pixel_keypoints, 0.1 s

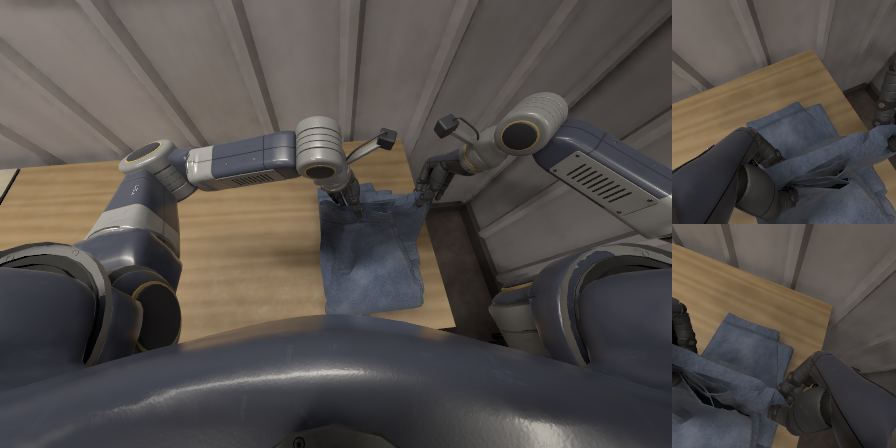R 199 -62 529, -28 75 60, -4 -63 77, 4, tips 19 33 126, 22 53 126, 4 53 127, -13 47 122, -28 49 110. L 51 -39 533, 37 69 63, 13 63 -77, 11, tips 14 -27 125, 23 -53 126, 3 -53 127, -12 -47 121, -28 -88 109. Base. Head 0 66. Camera 1526, 0 -41 -91

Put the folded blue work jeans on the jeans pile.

R611388510583462514581457503t499524491i498486495m500493496l500501500 L501409508521476514519470499t503479494i497513495m501508496r500500500l500500500 B500500500
